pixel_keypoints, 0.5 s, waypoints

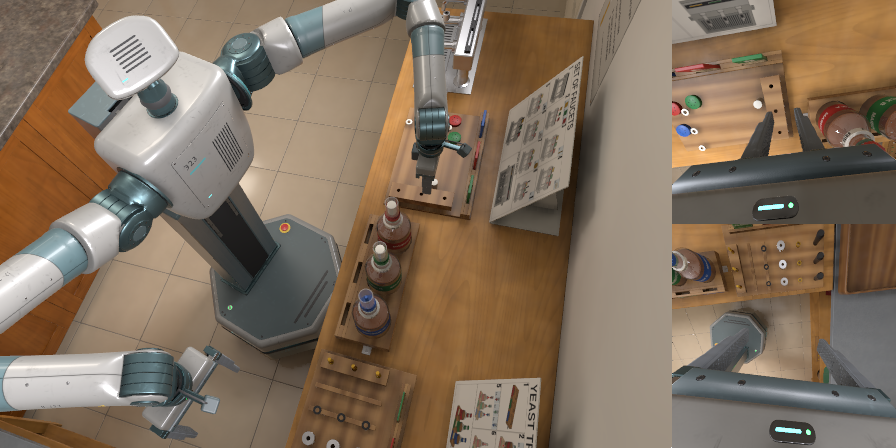R -242 340 955, 14 44 89, -52 80 -31, 128. L 257 -114 1360, 14 45 88, -28 87 -40, 39. Base. Camera 1345, -14 -44 -89

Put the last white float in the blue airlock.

R350746500398708500353811500 L598392570595438566598414564 B500500500
